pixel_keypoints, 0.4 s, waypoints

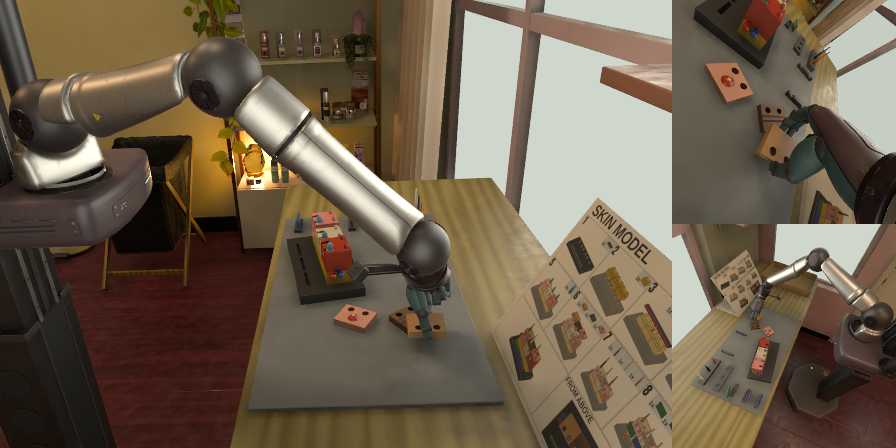R 157 171 929, 21 89 41, 5 -43 90, 47, tips 15 16 124, 24 78 125, 6 78 125, -10 40 59, -21 40 54. Base. Camera 615, -4 -90 -43

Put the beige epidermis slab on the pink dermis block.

R548469553554570555563550535t502530492i498484497m500484495r499502497l500502497 B500500500
